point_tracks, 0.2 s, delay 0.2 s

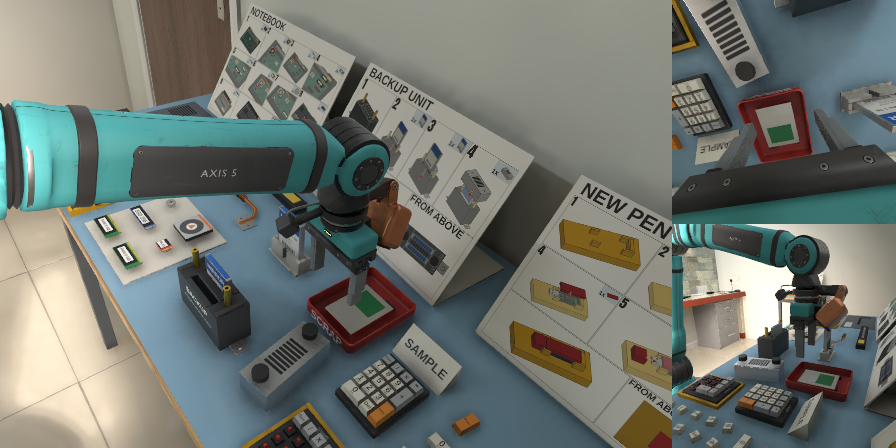R -1 87 787, -8 78 63, -62 -53 58, 81. Camera 651, 8 -77 -63
0: (340.9, 218.5, 0.712)
1: (355.0, 297.9, 0.758)
2: (315.1, 259.6, 0.816)

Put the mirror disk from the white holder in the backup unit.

0: (308.5, 156.0, 0.742)
1: (324.4, 236.6, 0.787)
2: (287.0, 202.9, 0.847)
